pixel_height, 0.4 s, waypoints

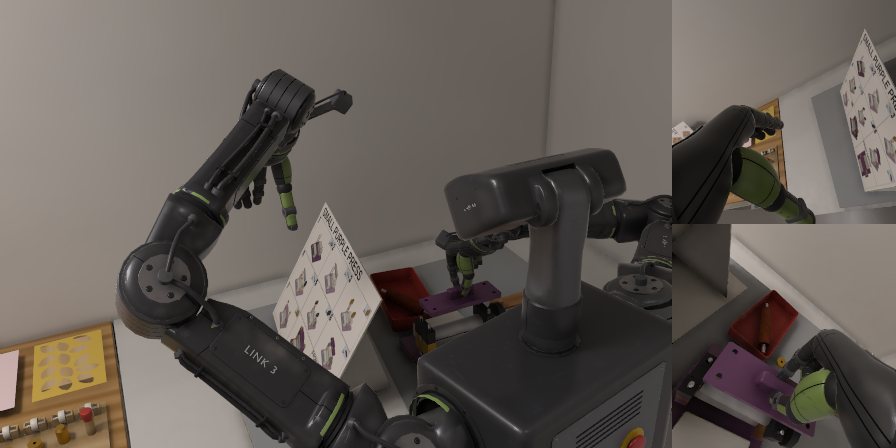R 194 744 1176, -1 100 0, -35 -1 94, 3, tips 15 34 124, 16 59 125, 7 45 63, -10 43 56, -22 41 51. L -132 442 949, 0 100 0, 57 0 -82, 96, tips 15 12 123, 21 -106 124, 4 -106 125, -13 -107 122, -28 -104 102. Base. Camera 912, -3 45 89, 100 8 0

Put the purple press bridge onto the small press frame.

R455293164499500500497t501517494i503483493m500499500r500499500l500500500 L271210469 B500500500
